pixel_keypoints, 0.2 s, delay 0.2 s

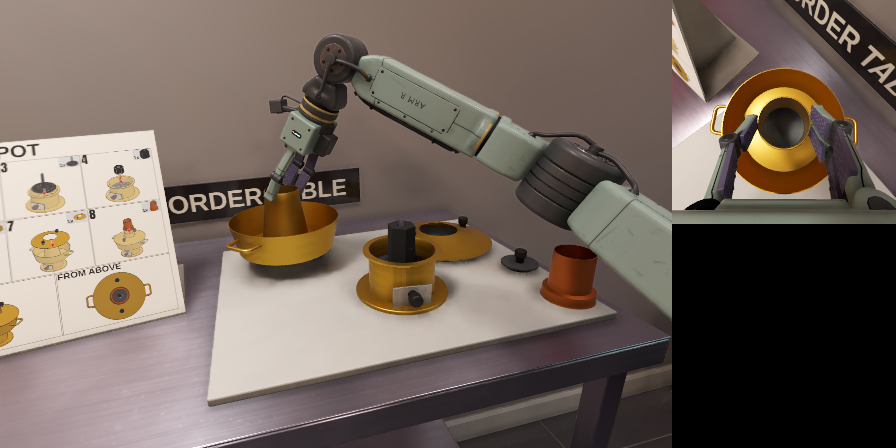R -97 -68 696, -43 74 51, 43 -33 84, 65. Camera 333, -5 -94 -34

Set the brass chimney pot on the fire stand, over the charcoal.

R488313411447411445477400428
